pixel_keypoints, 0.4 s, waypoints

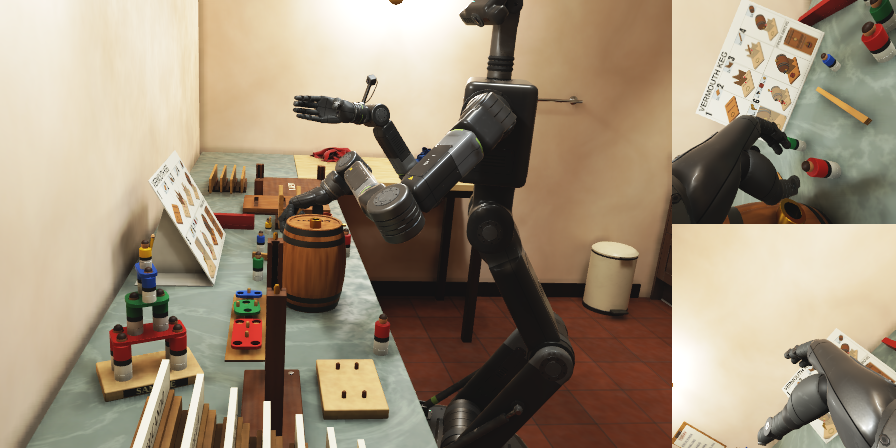R -54 -333 1722, -40 15 -90, -90 -23 37, 96, tips 15 -12 123, 21 106 124, 4 106 125, -13 107 122, -28 104 102. L -96 31 1591, -25 97 1, 91 24 -33, 39, tips 15 -20 124, 24 -74 125, 6 -74 125, -10 -40 66, -21 -39 60. Base. Camera 602, 5 -96 -28

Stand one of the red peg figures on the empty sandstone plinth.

R497321500 L473482511474554510451544511t500503500i500499500m500498500r500500500l500500500
